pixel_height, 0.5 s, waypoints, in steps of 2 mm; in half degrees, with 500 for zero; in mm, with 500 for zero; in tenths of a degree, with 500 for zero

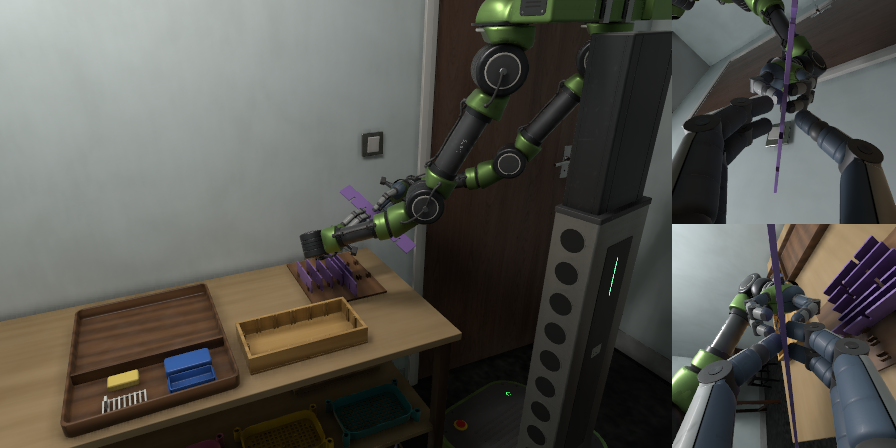R 120 563 1461, -73 31 -61, -12 82 56, 0, tips 0 -8 144, 12 8 146, -12 8 146. L 77 579 1426, 73 -29 61, -13 82 56, 20, tips 0 19 145, 12 -18 146, -12 -18 146. Base. Camera 1592, -1 39 92, 100 2 0

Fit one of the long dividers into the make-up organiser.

R375209514t500517491i500486494m500486494 L366215509500500500499t500500500i500500500m500500500 B500500500
